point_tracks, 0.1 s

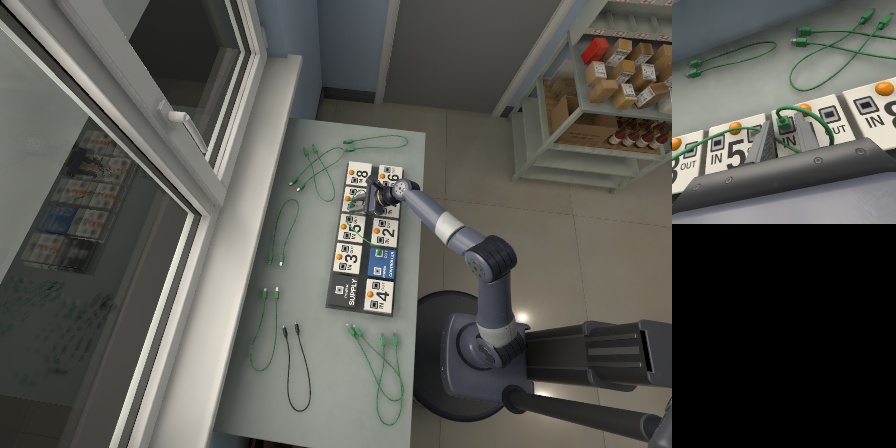R 64 -69 1214, -72 17 67, 13 -92 37, 32. Base. Camera 1935, -1 -38 -93
0: (379.2, 196.8, 1.134)
1: (351.7, 210.4, 1.205)
2: (353.3, 197.6, 1.224)
base: (0.000, 0.000, 0.000)

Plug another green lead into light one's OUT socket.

0: (379.7, 196.6, 1.132)
1: (352.1, 210.3, 1.204)
2: (353.7, 197.5, 1.223)
